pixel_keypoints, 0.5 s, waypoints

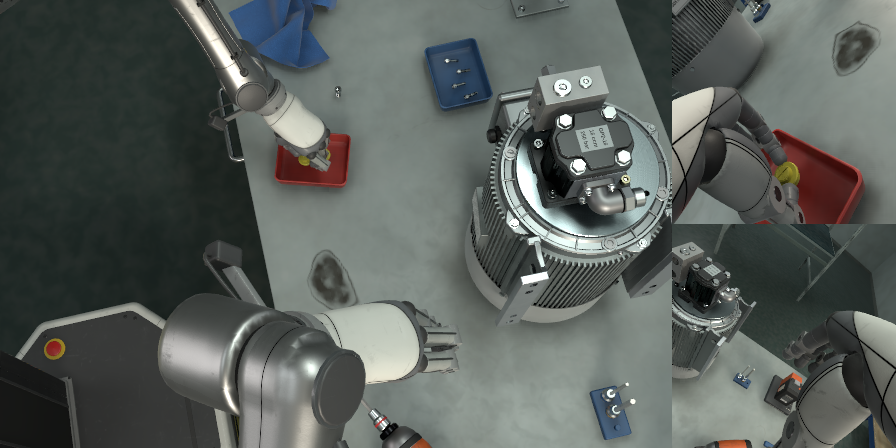R 34 118 822, 4 33 94, 98 -22 4, 104, tips 9 -10 133, 25 112 135, 7 113 135, -11 113 131. L -52 -116 1576, 10 32 94, -82 -51 26, 11, tips 17 -31 122, 18 -69 124, 7 -48 73, -11 -45 64. Camera 1492, -4 -33 -94

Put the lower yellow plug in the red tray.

R536646500 L460364508466400506475409508t500496499i501504499m500500500r500500500
